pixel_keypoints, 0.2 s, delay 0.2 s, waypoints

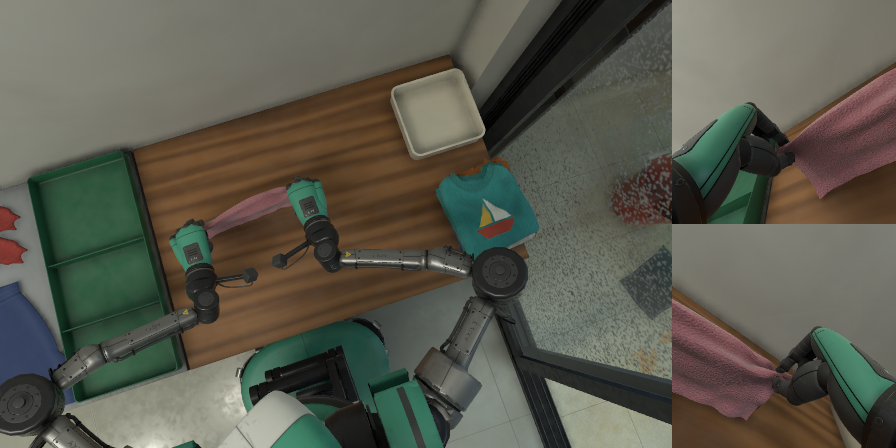R -97 -85 1071, -20 -34 92, -31 -87 -39, 1, tips 14 32 124, 17 51 125, 6 45 63, -10 43 56, -22 41 51. L -315 6 1059, -18 -33 92, 31 87 38, 0, tips 14 -35 125, 17 -52 126, 6 -45 63, -10 -43 56, -22 -42 51. Base. Camera 1164, 0 -17 -99

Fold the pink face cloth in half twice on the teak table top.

R465469500460450498458442501t502515495i503483492m500499501r500500499l501499501 L360532500t503483494i503517493m500500500r500500500l501501500 B500499500
